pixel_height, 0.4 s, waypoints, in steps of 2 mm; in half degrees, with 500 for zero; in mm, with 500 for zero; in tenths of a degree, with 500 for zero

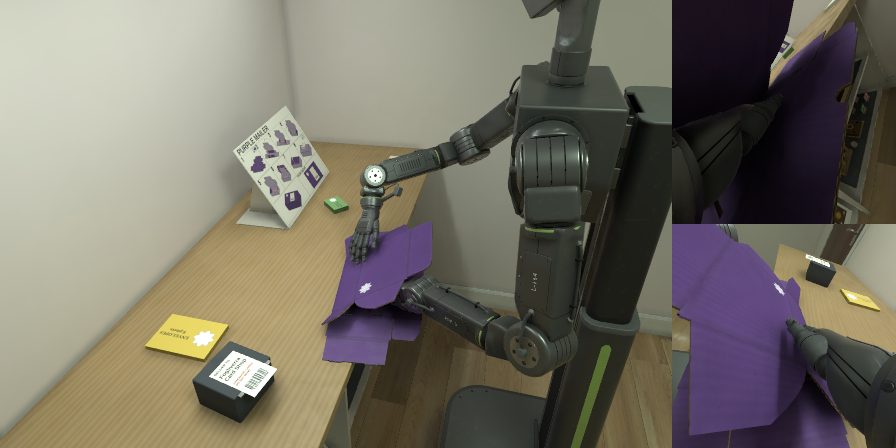R 70 786 1123, 34 93 -17, -63 8 -77, 20, tips 46 87 62, 22 116 86, 2 124 90, -15 121 82, -34 103 71. L 80 862 967, -15 96 23, 53 28 -80, 25, tips 46 -87 63, 24 -121 82, 5 -129 85, -14 -122 82, -33 -103 71. Base. Camera 1629, -4 53 85, 100 7 0

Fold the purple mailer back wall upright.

R360242426508489497492t501500500i501493506m500491508r500500500l500499500 L389309377493501495485t500500500i499504505m505524518r499504504l500499500 B500500500
